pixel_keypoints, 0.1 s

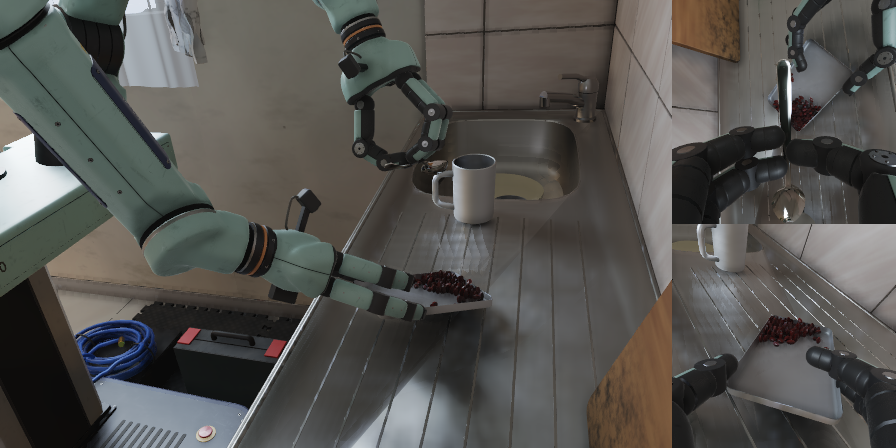R 62 80 719, 82 26 51, 49 15 -86, 86, tips 0 -59 176, 15 31 176, -15 67 177. L 108 -85 759, 37 93 -5, -79 34 51, 0, tips 0 13 159, 15 -8 160, -15 -8 160. Camera 469, -11 -88 -47

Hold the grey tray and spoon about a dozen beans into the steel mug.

R469576502529581494566615514t500522498i500500500m500460497 L549300468573428472590418470t500498499i500501500m500503498
